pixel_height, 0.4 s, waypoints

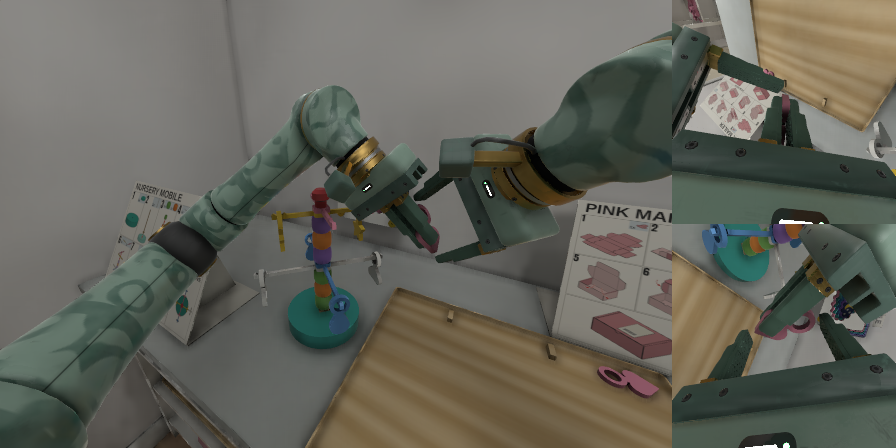R 138 129 303, -28 67 69, -23 -74 63, 82. L 125 147 301, 67 72 -19, -52 64 57, 7. Base. Head 31 23. Camera 418, 0 39 92, 100 0 0

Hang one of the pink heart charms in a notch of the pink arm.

R478240271487512490500 L405215288512506502493 B500500500
